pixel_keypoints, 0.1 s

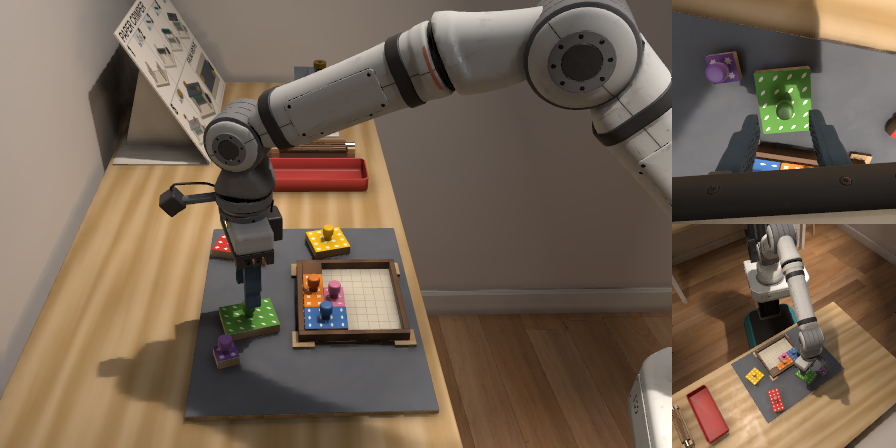R -118 84 877, -4 83 55, -33 -53 78, 44. Camera 639, 4 -83 -55

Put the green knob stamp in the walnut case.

R409496513
